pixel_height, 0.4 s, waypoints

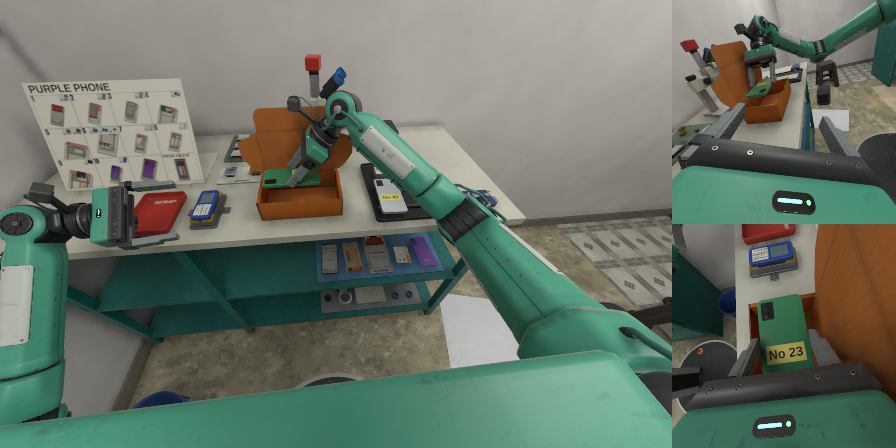R -117 356 505, -65 75 -8, -12 0 99, 71. L -354 335 342, 94 11 32, 24 43 -87, 110. Base. Camera 465, 0 74 67, 100 0 0

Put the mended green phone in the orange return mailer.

R293184069500501500490 L169209130500500500500 B500500500
